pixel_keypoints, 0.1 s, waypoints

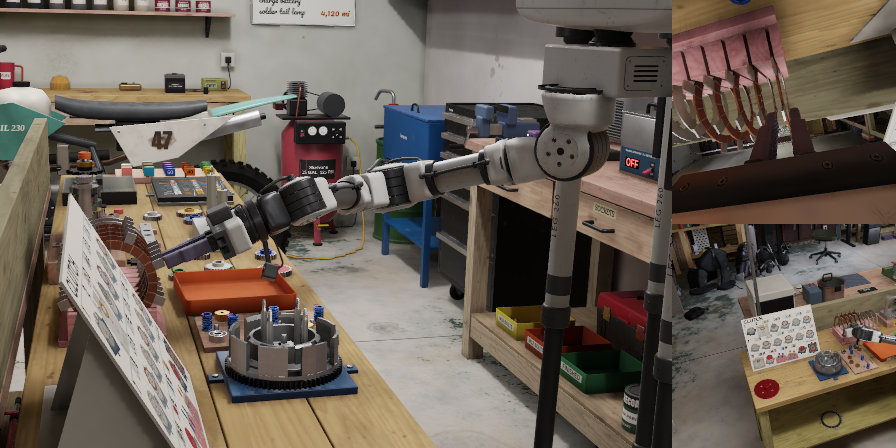R -257 53 1488, -91 40 -14, 24 22 -95, 16. Base. Camera 511, 2 -98 -22

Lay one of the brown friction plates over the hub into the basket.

R402506499331548499333556499 B500500500
